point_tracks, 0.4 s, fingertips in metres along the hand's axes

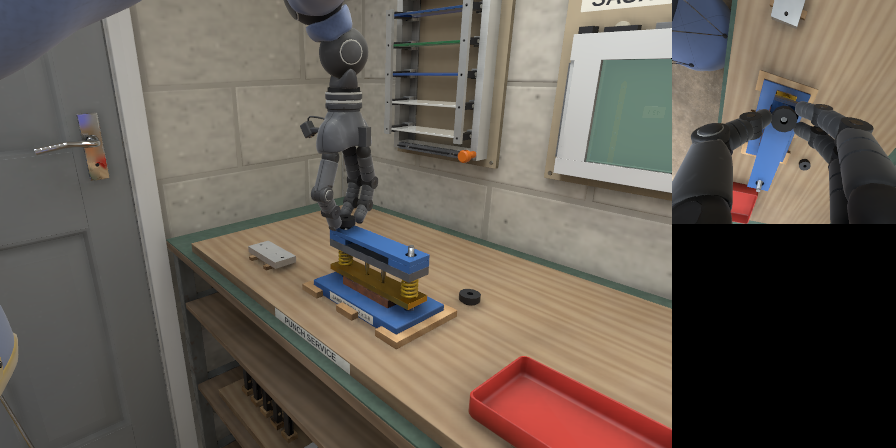R 14 -19 784, 1 94 33, 60 -27 75, 29, tips 0 -27 177, 15 24 178, -15 25 178. Camera 1170, -2 -94 -34
0: (342.9, 143.8, 0.744)
1: (334.6, 215.9, 0.765)
2: (351.1, 208.9, 0.802)
3 thumb: (0.000, -0.027, 0.177)
4 index: (0.015, 0.024, 0.178)
5 middle: (-0.015, 0.025, 0.178)

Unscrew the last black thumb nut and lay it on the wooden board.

0: (342.8, 143.5, 0.744)
1: (337.9, 215.6, 0.765)
2: (347.8, 208.5, 0.803)
3 thumb: (0.000, -0.026, 0.177)
4 index: (0.015, 0.016, 0.178)
5 middle: (-0.015, 0.022, 0.178)
